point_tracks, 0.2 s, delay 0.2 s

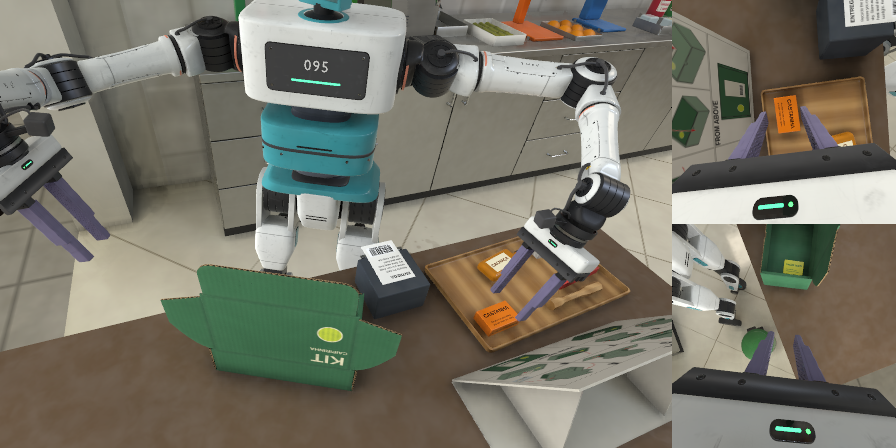R -395 31 642, 30 72 63, -15 69 -71, 37. L 348 153 795, -36 78 51, -41 -62 66, 61. Base. Camera 1502, 6 -74 -67
0: (31.8, 184.5, 0.566)
1: (99.9, 230.1, 0.662)
2: (79.1, 255.6, 0.622)
10: (547.8, 255.3, 0.734)
11: (495.7, 285.0, 0.822)
12: (524.4, 315.6, 0.768)
base: (0.000, 0.000, 0.000)

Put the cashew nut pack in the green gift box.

0: (31.8, 184.7, 0.566)
1: (99.9, 230.3, 0.662)
2: (79.2, 255.8, 0.621)
10: (536.2, 274.5, 0.771)
11: (487.5, 300.7, 0.860)
12: (513.9, 331.1, 0.806)
